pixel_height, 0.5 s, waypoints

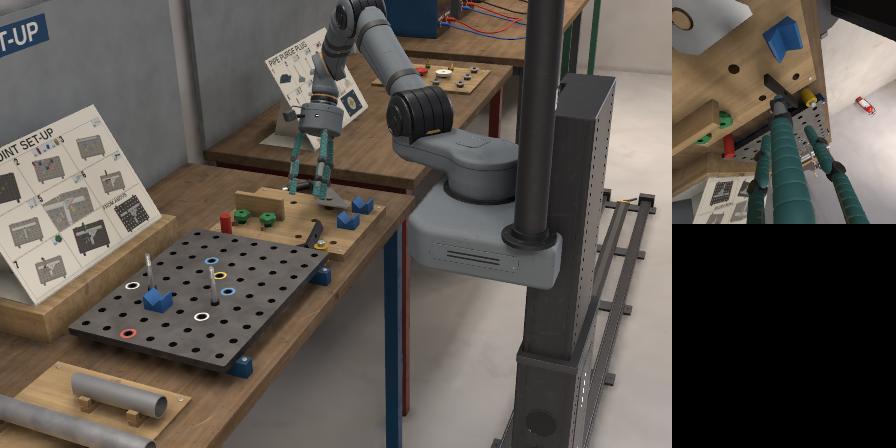R -88 808 1789, -17 85 -50, 97 7 -22, 69. Base. Camera 917, -2 45 89, 100 4 0

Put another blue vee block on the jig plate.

R359169108480558470500 B500500500
